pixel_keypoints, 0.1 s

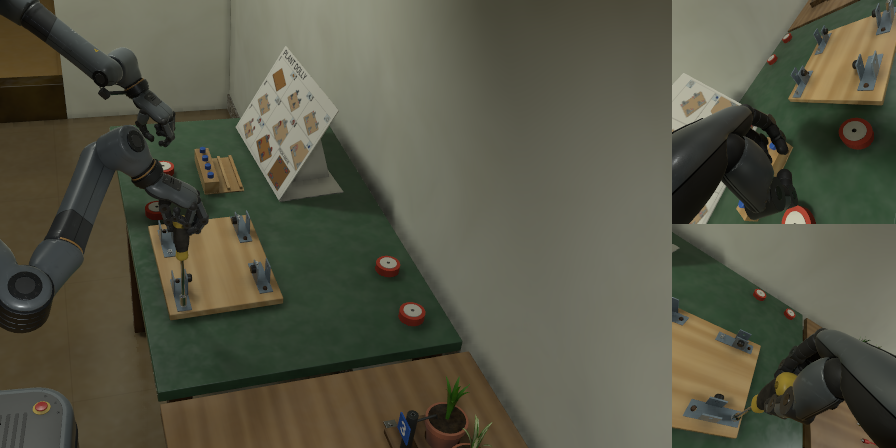R -322 5 1637, -10 81 58, 99 5 11, 24, tips 20 27 126, 25 66 126, 6 67 121, -14 43 56. L -470 -213 2078, -9 80 59, -95 -25 21, 8, tips 17 -29 107, 25 -64 109, 6 -44 75, -13 -40 67. Base. Camera 2022, 9 -81 -58

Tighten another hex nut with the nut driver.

R345427500339498501353502498t505542482i498477491m500481491r500500500 L320317500316376501329381500t500500500i500500500m500500500r500500500 B500500500
